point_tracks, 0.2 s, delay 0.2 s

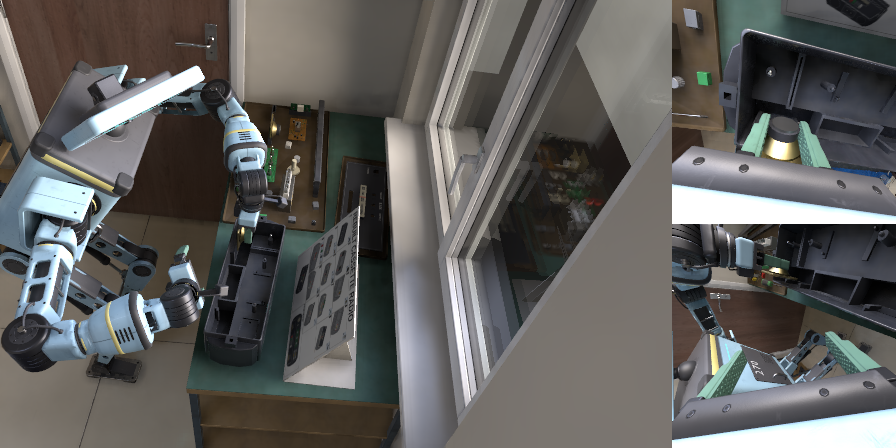R -360 117 1482, -10 -30 95, 25 92 32, 110. L -250 27 1724, -14 65 74, -11 74 -67, 39. Base. Camera 1461, 13 -65 -75
0: (184.4, 289.4, 1.368)
1: (182.4, 246.4, 1.461)
2: (199.2, 292.8, 1.502)
10: (250.1, 204.1, 1.635)
11: (246.7, 239.8, 1.704)
12: (250.9, 224.6, 1.744)
base: (0.000, 0.000, 0.000)

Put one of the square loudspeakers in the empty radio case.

10: (248.6, 204.0, 1.637)
11: (245.5, 238.6, 1.709)
12: (249.2, 225.4, 1.744)
